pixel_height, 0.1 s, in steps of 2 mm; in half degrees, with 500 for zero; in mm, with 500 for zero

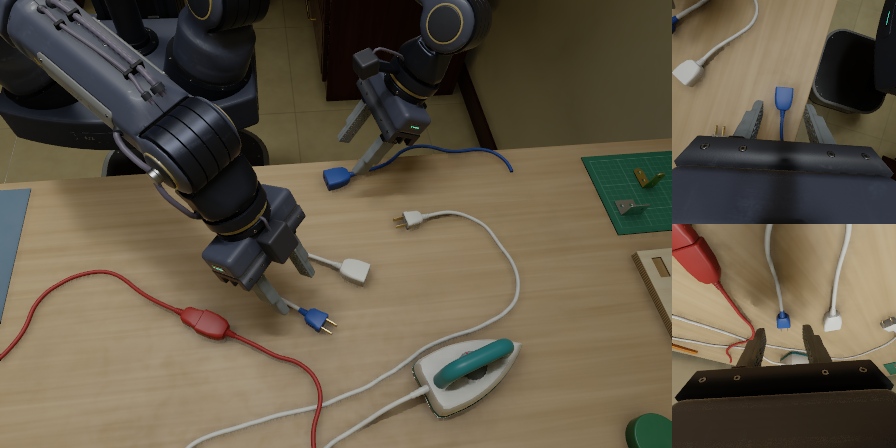R -25 553 239, 40 89 -24, 51 0 86, 48. L 57 553 455, -46 87 -17, -34 0 94, 53. Camera 1400, 5 86 51, 100 -5 0

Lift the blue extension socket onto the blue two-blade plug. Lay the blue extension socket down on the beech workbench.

R291288421500501500500 L354150422501500500500
